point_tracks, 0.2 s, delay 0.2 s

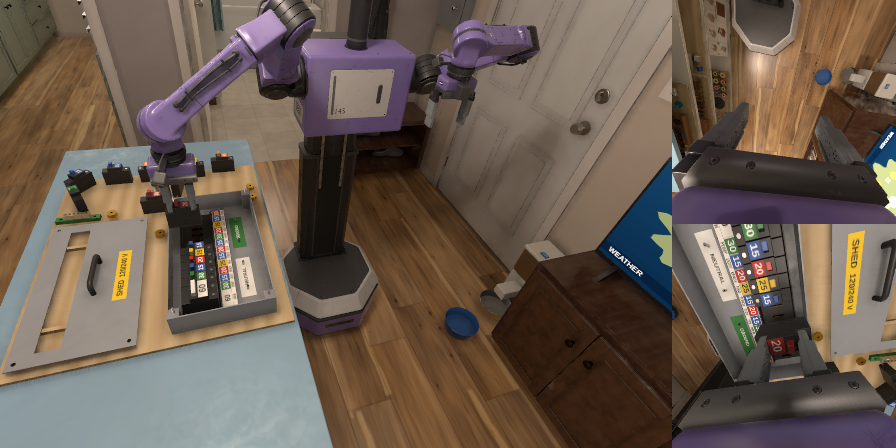R -370 -48 861, -10 75 66, -95 14 -29, 39. L 311 -295 1027, -9 75 66, 95 -14 29, 94. Base. Camera 1562, 9 -75 -66
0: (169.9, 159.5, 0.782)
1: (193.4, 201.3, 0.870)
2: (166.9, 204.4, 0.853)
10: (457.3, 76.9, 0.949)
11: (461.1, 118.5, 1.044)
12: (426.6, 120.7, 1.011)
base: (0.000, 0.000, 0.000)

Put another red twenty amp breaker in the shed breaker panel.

0: (178.0, 169.8, 0.786)
1: (198.7, 210.7, 0.872)
2: (176.9, 213.5, 0.858)
10: (457.1, 76.8, 0.949)
11: (460.8, 118.5, 1.044)
12: (426.3, 120.6, 1.011)
